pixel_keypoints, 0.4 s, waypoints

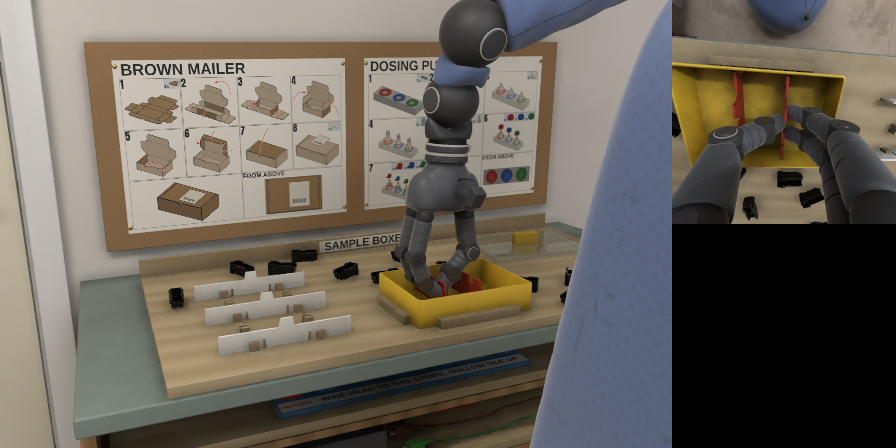R 149 86 910, -4 97 22, -93 5 -36, 0, tips 0 -9 175, 15 10 178, -15 9 177. Base. Camera 364, -1 -97 -25

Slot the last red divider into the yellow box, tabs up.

R605475502605592502593593502t500518491i500485493m500487494 B500500500
